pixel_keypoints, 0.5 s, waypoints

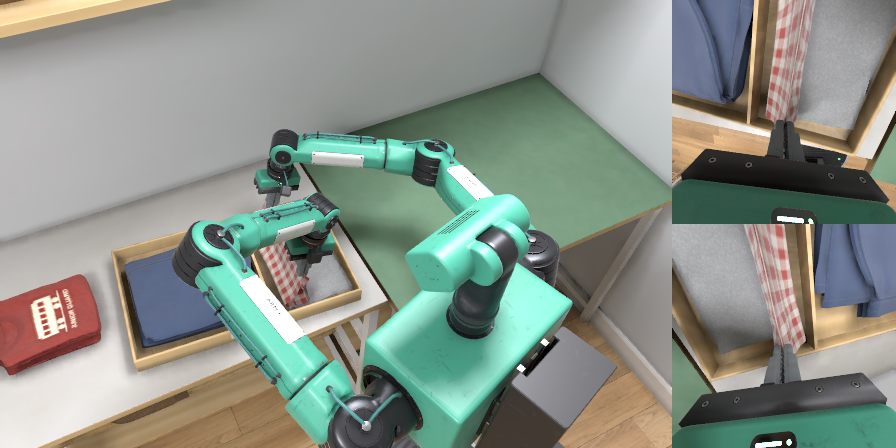R -177 -49 1682, -23 68 69, -90 12 -42, 3. L -85 117 1547, -23 69 69, 90 -12 42, 3. Base. Camera 2166, 3 -64 -76

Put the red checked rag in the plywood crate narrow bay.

R476435546457481531453480532 L510530549491576537482574531 B500500500
